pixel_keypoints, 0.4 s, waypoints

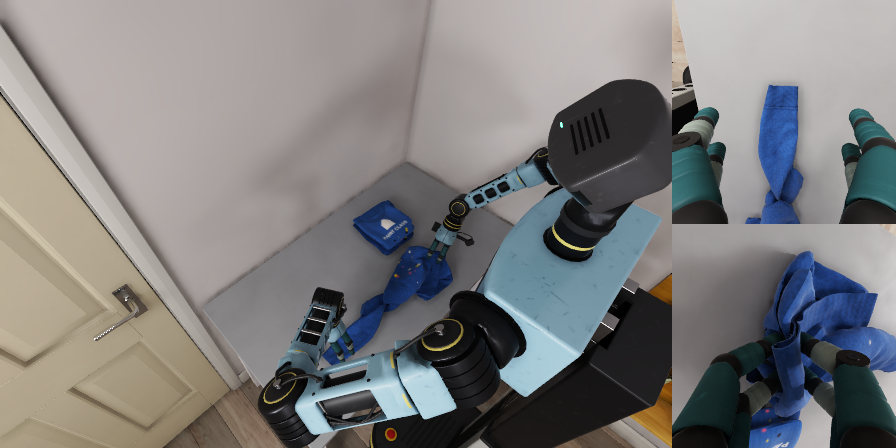R 358 115 1317, -24 79 56, -48 41 -77, 3, tips 18 -6 132, 19 14 132, -19 18 130, -19 -1 130. L -16 333 1048, 2 65 76, -72 -52 46, 112, tips 19 66 131, 19 -66 131, -19 -66 131, -19 66 131. Base. Camera 1146, -2 -65 -76

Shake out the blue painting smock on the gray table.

R611507500601539515595553485t501470500i500527499m500523501r500464502 L492645505482655498506690511t500481500i500518500m500518500r500482500 B500500500
